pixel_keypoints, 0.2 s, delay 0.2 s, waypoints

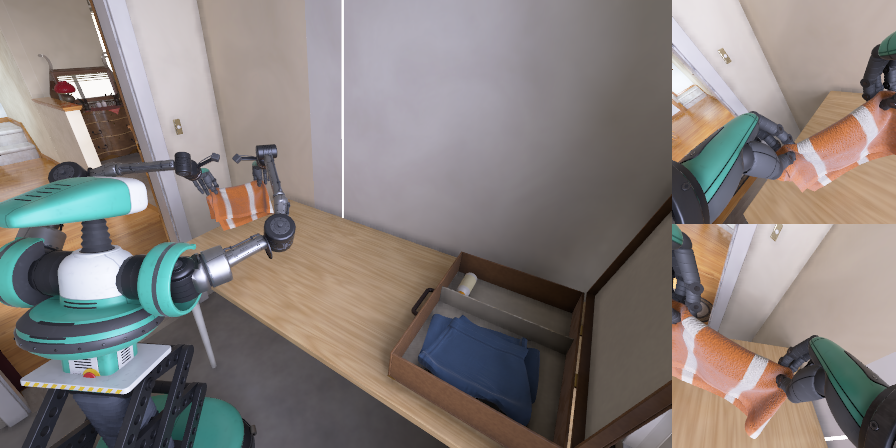R -316 -165 1322, -9 78 62, -37 -61 70, 0, tips 16 46 121, 24 60 125, 4 60 125, -13 55 121, -27 56 109. L -483 -130 1270, 22 70 68, 32 60 -73, 0, tips 21 -41 123, 28 -56 126, 4 -54 124, -12 -50 122, -27 -52 109. Base. Camera 785, -1 -86 -50

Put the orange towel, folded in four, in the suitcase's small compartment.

R427395494430435498429431498t503524487i497481492m500492496r500500500l500501500 L369403517385442515386438515t499470484i492518492m501507497r500500500l500501500 B500500500
